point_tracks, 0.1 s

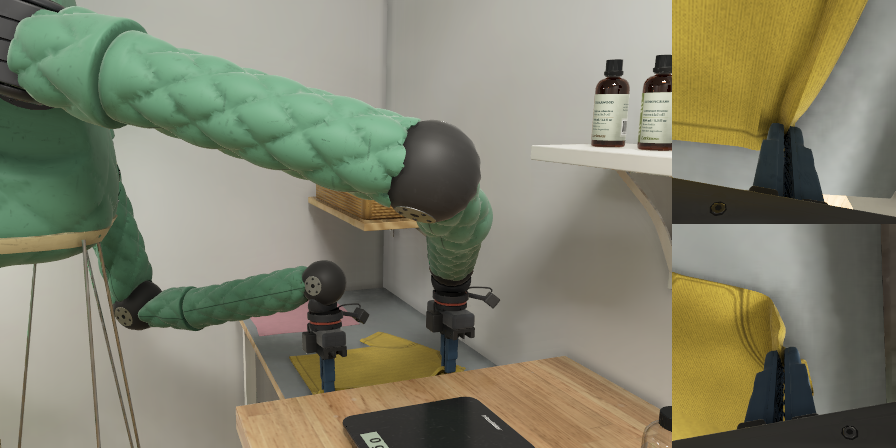R 225 281 1196, 0 99 17, 32 16 -93, 4. L -15 322 1176, 4 100 5, 32 3 -95, 3. Base. Camera 1360, 0 -98 -18
0: (449.2, 306.0, 1.175)
1: (444.6, 361.7, 1.207)
2: (450.5, 366.2, 1.184)
10: (324.7, 326.5, 1.170)
11: (329.1, 388.8, 1.165)
12: (325.4, 385.3, 1.187)
base: (0.000, 0.000, 0.000)

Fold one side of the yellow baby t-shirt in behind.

0: (444.9, 296.2, 1.191)
1: (440.7, 351.7, 1.221)
2: (446.3, 355.8, 1.199)
10: (322.7, 323.6, 1.180)
11: (327.9, 385.7, 1.170)
12: (324.9, 383.3, 1.189)
